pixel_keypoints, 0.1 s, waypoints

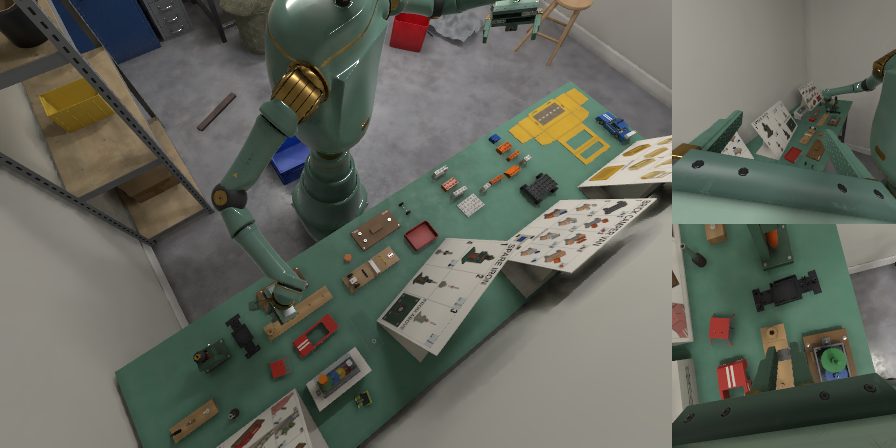R -200 290 951, -37 59 72, -57 -75 32, 19. L 486 -529 841, -33 90 -30, -88 -19 43, 110. Base. Camera 1092, 2 -38 -93

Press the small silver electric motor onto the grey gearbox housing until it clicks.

R453587521447616521441605518 L677175500646221500698216500 B500501500
